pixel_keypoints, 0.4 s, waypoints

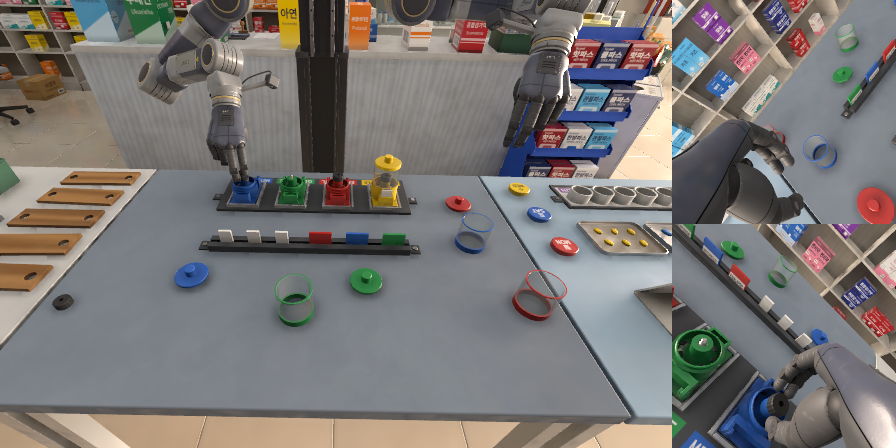R -215 -121 717, -2 77 64, 15 64 -76, 28, tips 15 26 124, 24 69 125, 6 68 125, -10 41 56, -22 42 51. L 332 -167 588, -2 77 64, 36 -59 72, 29, tips 15 -25 125, 23 -69 126, 6 -69 125, -10 -40 66, -21 -39 60. Base. Camera 445, 2 -77 -64

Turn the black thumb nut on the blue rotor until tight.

R395343499398414492414425509t500498500i500501500m500501500r500498507l501498505 L702263500674359500675374500t500500500i500500500m500500500r500500499l500500500 B500500500
